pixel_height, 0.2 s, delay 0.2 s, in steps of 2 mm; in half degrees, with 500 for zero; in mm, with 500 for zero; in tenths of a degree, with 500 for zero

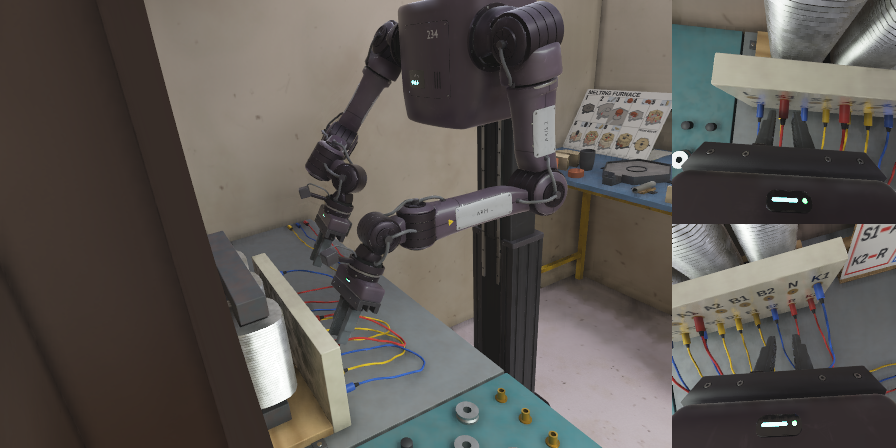R -107 484 964, -48 87 -13, -25 0 97, 22. L -59 521 713, -46 86 -21, -42 0 91, 22. Base. Camera 1485, -5 38 92, 99 12 0

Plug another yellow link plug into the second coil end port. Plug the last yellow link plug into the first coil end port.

R307249502500522500500 L346307495500477500500
